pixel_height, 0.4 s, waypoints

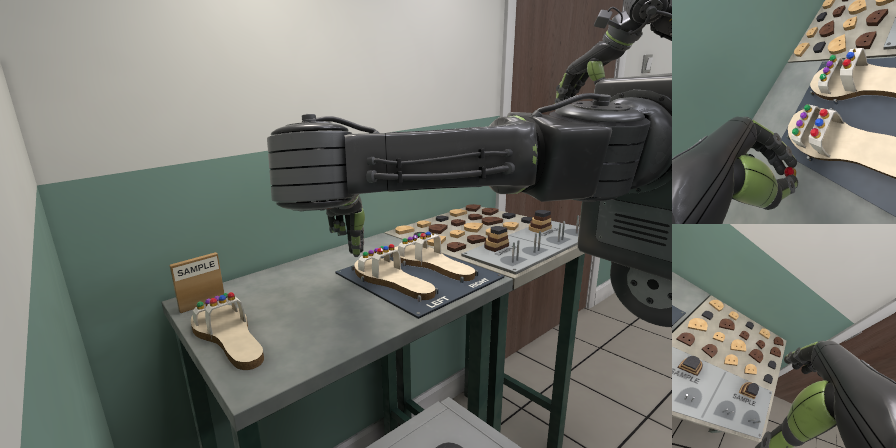R 569 74 1016, 0 100 0, -44 0 90, 96, tips 15 -12 123, 21 106 124, 4 106 125, -13 107 122, -28 104 102. L 20 326 840, 2 100 -2, -1 -2 -100, 6, tips 15 -35 124, 24 -57 125, 6 -56 125, -10 -41 60, -21 -41 55. Camera 424, -2 30 95, 100 7 0

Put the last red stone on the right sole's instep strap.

R580104350 L405219127499486501494t501495498i499503499m500502499r500500499l501501501
